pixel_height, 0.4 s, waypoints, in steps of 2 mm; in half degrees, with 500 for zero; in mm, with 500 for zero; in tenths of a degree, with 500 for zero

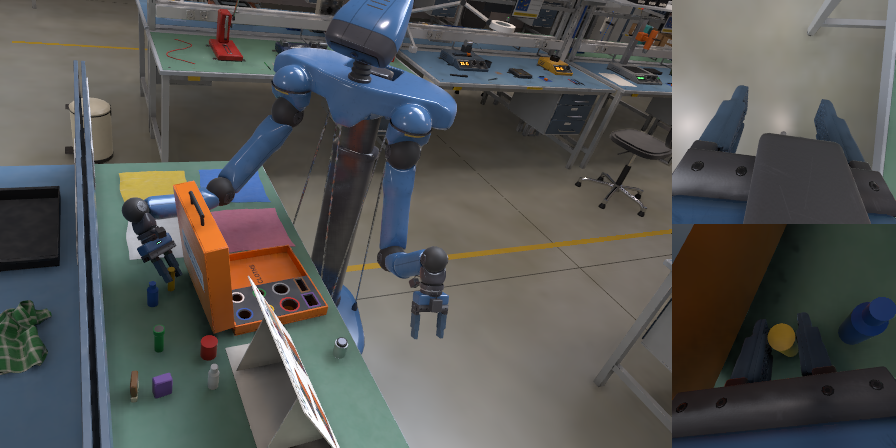R -291 1117 1232, 59 71 -39, -55 0 -84, 28. L 478 1091 1106, 10 89 -45, -98 0 -21, 71. Base. Camera 1978, 11 56 82, 98 -18 0

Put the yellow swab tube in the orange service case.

R172275430500500500493 B500500500
